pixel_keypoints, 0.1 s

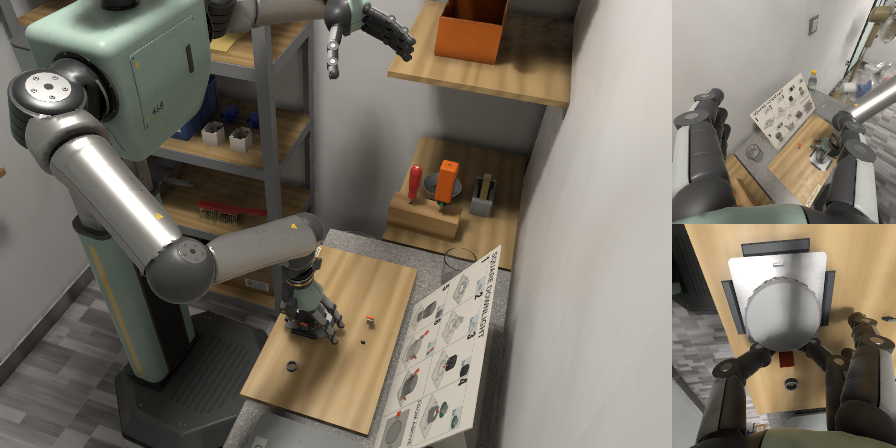R -71 226 1279, 4 74 67, 95 19 -26, 9, tips 0 -14 144, 23 78 145, 0 13 145, -23 78 145. L 64 -304 1032, 39 87 -31, -92 35 -17, 126, tips 0 76 145, 23 -74 147, 0 -74 147, -23 -74 147. Camera 1085, 2 -73 -69

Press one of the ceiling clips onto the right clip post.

R464597504464647503472650505t500522488i500500500m500466480r500500500 L508180500497270500569234500
